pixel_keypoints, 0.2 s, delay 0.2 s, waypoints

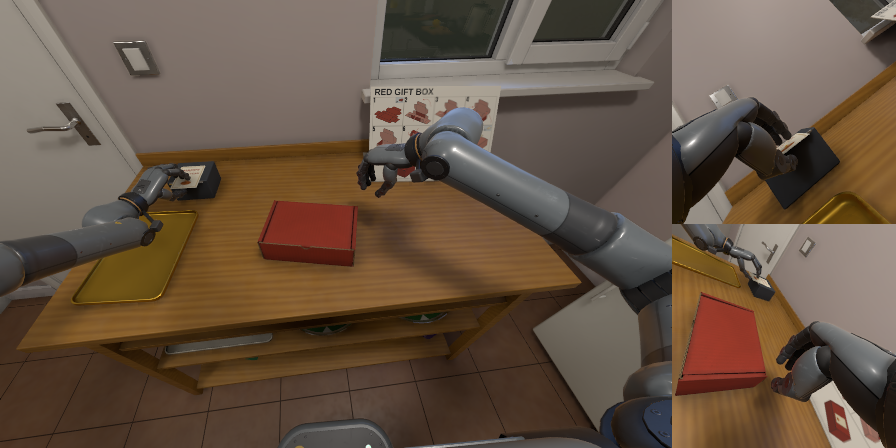R 88 -88 604, -13 59 80, -75 -59 31, 22, tips 17 28 124, 25 66 125, 6 66 125, -14 66 121. L -462 -120 759, 18 -10 98, -15 98 13, 26, tips 17 -25 123, 25 -67 125, 6 -68 124, -14 -68 121. Base. Head -4 47. Camera 1403, 0 -68 -73

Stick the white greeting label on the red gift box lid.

R550382499543452498528436501t500501500i500500500m500500500r500500500 L311435499347447498348431500t500496500i499507499m500506500r500508500 B500500500
